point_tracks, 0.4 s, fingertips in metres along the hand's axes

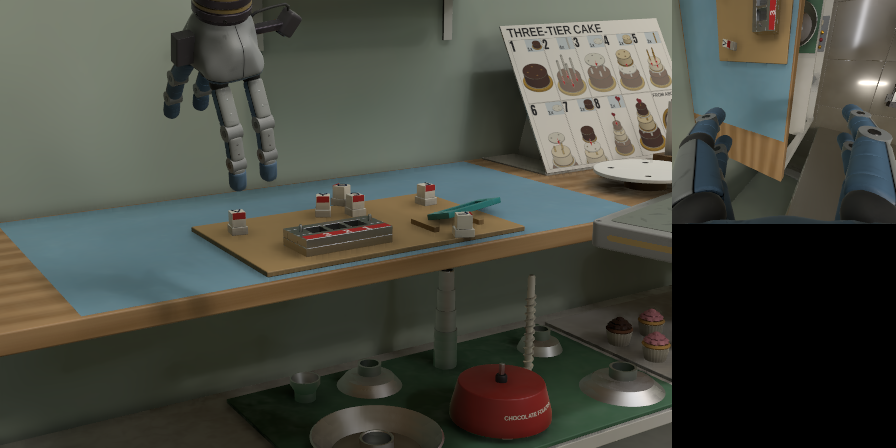R -127 -94 1046, -10 77 63, 56 57 -60, 126, tips 18 -74 147, 18 74 147, -18 74 147, -18 -74 147. Base. Camera 379, -1 -97 -26
0: (219.9, 37.3, 0.970)
1: (185.7, 103.0, 1.090)
2: (251.9, 171.9, 1.002)
3 thumb: (0.018, -0.074, 0.147)
4 index: (0.018, 0.074, 0.147)
5 middle: (-0.018, 0.074, 0.147)
6 ring: (-0.018, -0.074, 0.147)
base: (0.000, 0.000, 0.000)

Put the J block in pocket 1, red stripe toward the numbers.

0: (269.7, 20.5, 1.074)
1: (218.0, 83.4, 1.182)
2: (313.2, 133.6, 1.128)
